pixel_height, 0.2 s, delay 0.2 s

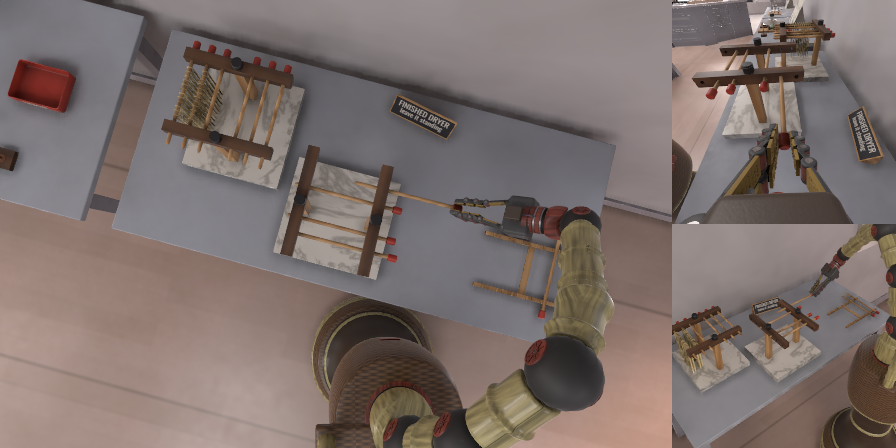R 324 1166 127, -76 62 21, 26 0 96, 18. Base. Camera 1412, 0 100 7, 100 0 0

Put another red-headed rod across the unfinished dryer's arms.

R431200246501500501491 B500500500
